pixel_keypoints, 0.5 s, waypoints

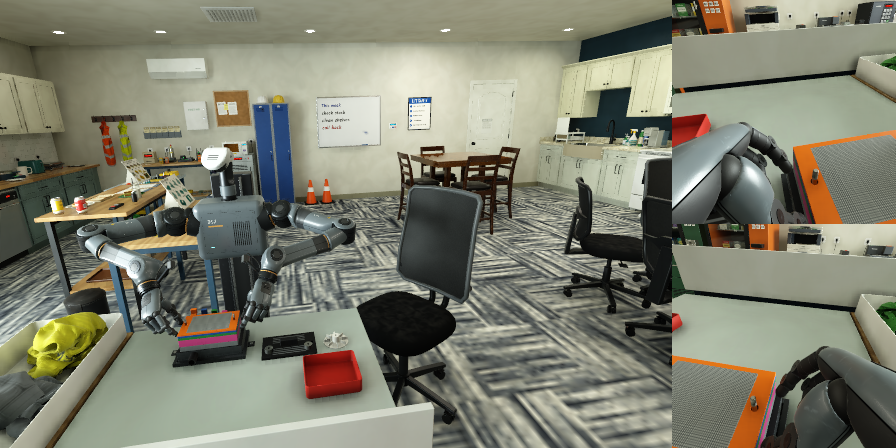R -499 321 1093, 56 77 30, 2 35 -94, 28, tips 17 16 124, 26 77 125, 6 44 75, -13 40 67. L -289 305 1124, -49 86 14, -28 -31 91, 27, tips 17 -16 123, 26 -76 125, 6 -44 75, -13 -40 67. Base. Camera 1491, -4 -96 -28

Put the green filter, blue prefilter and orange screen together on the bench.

R317613504348645507340662499t500500500i500500500m500499500r500500500 L421596499404639496404648503t500500500i500500500m500500500r500500500 B500500500
